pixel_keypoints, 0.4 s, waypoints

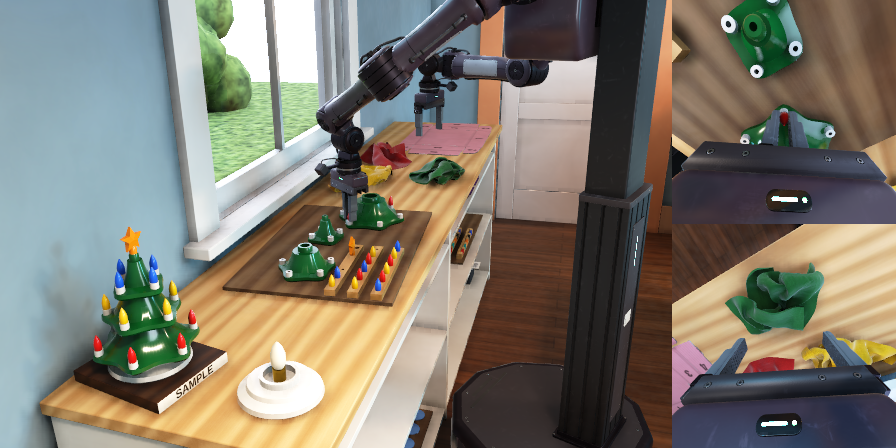R 306 -312 2107, 4 94 35, -64 30 -71, 110. L 38 -22 1705, 4 94 35, -53 -28 80, 12. Base. Camera 626, -4 -94 -35

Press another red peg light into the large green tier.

R592302499602351499581363499 L512420500508482503517488497 B501500500
